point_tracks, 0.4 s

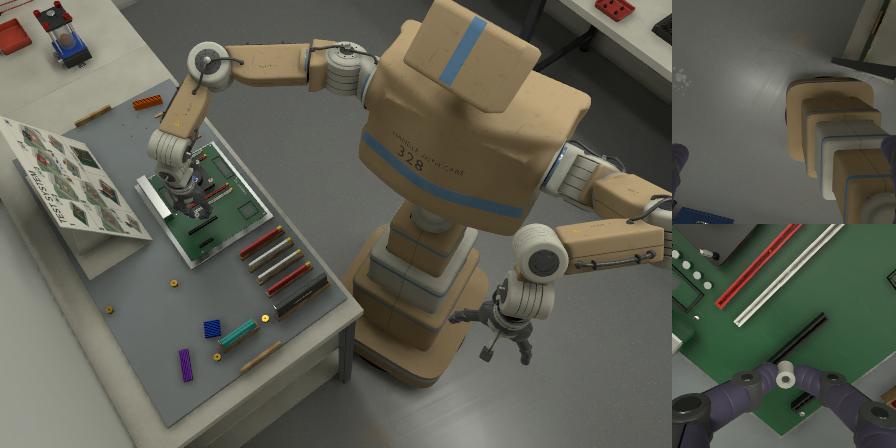R -373 -24 1478, 1 47 88, 99 13 -8, 6, tips 0 -11 146, 0 12 146. L 291 218 1046, 1 47 88, -84 -47 25, 126, tips 0 75 146, 0 -74 147. Base. Camera 1388, 0 -47 -88
0: (184.6, 190.5, 1.372)
1: (190.9, 213.4, 1.479)
2: (200.3, 214.6, 1.477)
3: (0.000, -0.011, 0.146)
4: (0.000, 0.012, 0.146)
10: (505.4, 317.9, 0.940)
11: (453.8, 318.0, 1.065)
12: (524.4, 358.4, 1.028)
13: (0.000, 0.075, 0.146)
14: (0.000, -0.074, 0.147)
base: (0.000, 0.000, 0.000)

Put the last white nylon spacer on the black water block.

0: (173.3, 164.5, 1.401)
1: (181.1, 189.0, 1.507)
2: (188.3, 189.4, 1.506)
3: (0.000, 0.000, 0.141)
4: (0.000, -0.004, 0.139)
10: (505.3, 317.9, 0.940)
11: (453.7, 318.0, 1.065)
12: (524.4, 358.4, 1.028)
